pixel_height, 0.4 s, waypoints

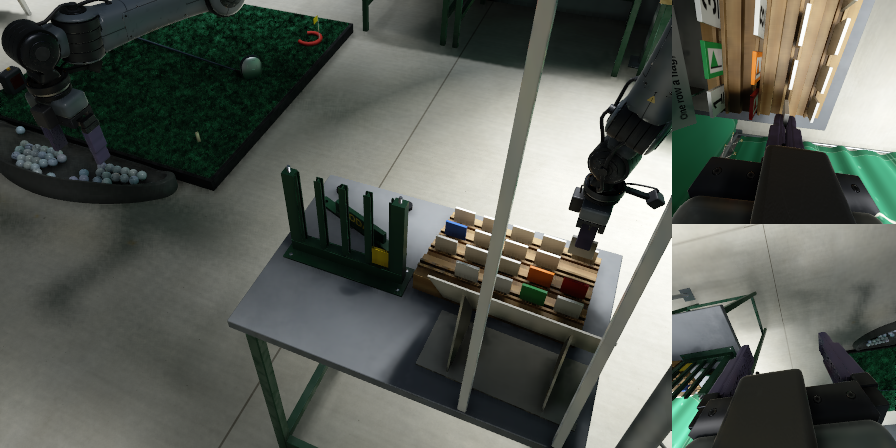R -511 665 858, 0 100 0, -90 0 43, 94. L 437 881 776, 0 100 -1, 47 1 88, 5. Base. Camera 1022, -4 72 69, 100 6 0

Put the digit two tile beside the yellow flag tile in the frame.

R079147357500500500500 L531193254500498499495 B500500500
